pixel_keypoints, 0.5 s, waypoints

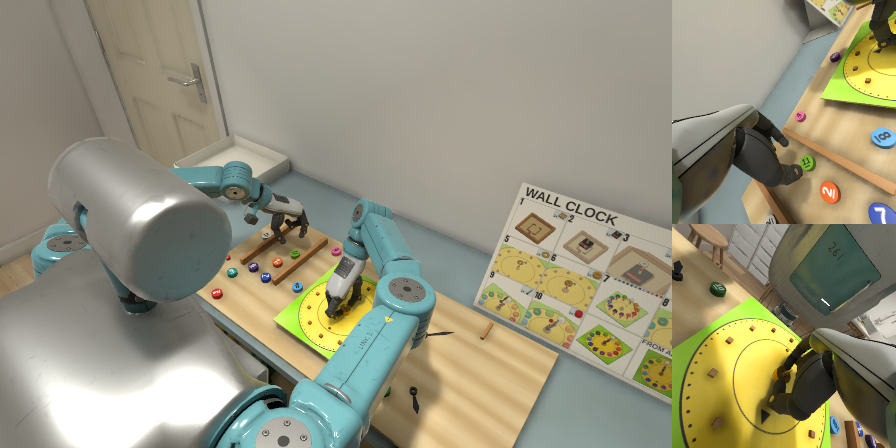R 19 193 973, 4 78 63, -71 47 -53, 10, tips 17 29 107, 18 63 108, 7 45 62. L -112 32 1120, 4 78 63, -90 30 -31, 21, tips 15 -22 124, 15 -72 126, 6 -44 74. Base. Camera 801, -4 -78 -62

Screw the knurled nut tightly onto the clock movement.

R507570500512623497506631502t500509496i502488494m500499501 L450460501446522499464512501t500501500i500500500m500500500 B500500500
